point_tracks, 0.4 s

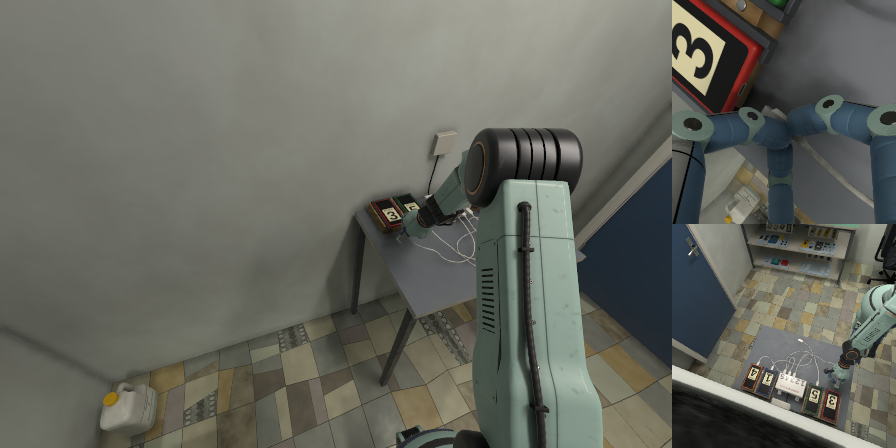R 240 31 918, -16 31 94, 28 93 -25, 4, tips 0 -3 129, 13 4 132, -13 4 132. Base. Camera 713, 0 -71 -70
0: (419.7, 221.2, 0.805)
1: (402.5, 228.7, 0.921)
2: (404.9, 235.2, 0.915)
3: (0.000, -0.003, 0.129)
4: (0.013, 0.004, 0.132)
5: (-0.013, 0.004, 0.132)
base: (0.000, 0.000, 0.000)

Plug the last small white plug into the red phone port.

0: (416.8, 217.5, 0.819)
1: (400.2, 225.9, 0.934)
2: (402.1, 231.2, 0.929)
3: (0.000, -0.003, 0.130)
4: (0.004, 0.002, 0.127)
5: (-0.004, 0.002, 0.127)
